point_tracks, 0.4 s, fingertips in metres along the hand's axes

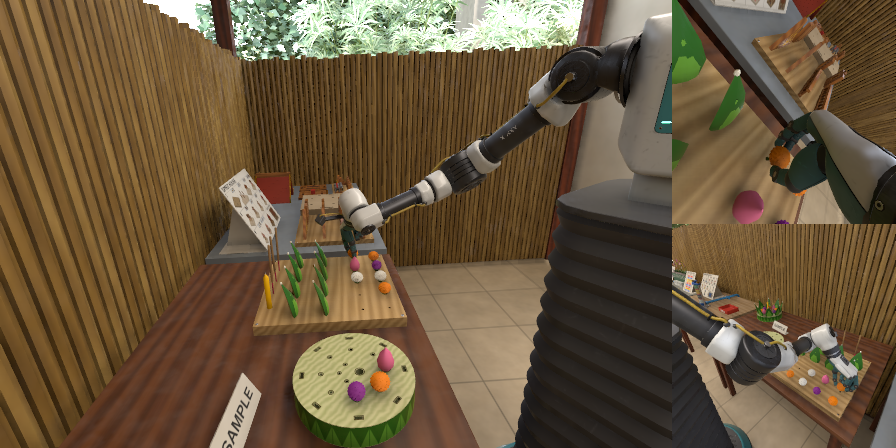R 54 90 1100, 21 91 36, -21 -32 92, 27, tips 15 24 124, 25 65 126, 7 67 125, -10 40 61, -21 40 55. Base. Camera 493, -4 -94 -33
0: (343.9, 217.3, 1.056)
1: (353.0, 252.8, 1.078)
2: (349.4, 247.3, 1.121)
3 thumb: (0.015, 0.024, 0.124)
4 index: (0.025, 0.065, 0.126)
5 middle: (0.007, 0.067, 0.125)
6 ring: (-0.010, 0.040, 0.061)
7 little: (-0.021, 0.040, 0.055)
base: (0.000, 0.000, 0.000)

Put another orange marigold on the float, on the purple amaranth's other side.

0: (339.6, 205.1, 1.013)
1: (348.9, 241.3, 1.043)
2: (345.5, 237.8, 1.072)
3 thumb: (0.016, 0.036, 0.121)
4 index: (0.023, 0.056, 0.124)
5 middle: (0.006, 0.062, 0.123)
6 ring: (-0.010, 0.041, 0.059)
7 little: (-0.021, 0.041, 0.054)
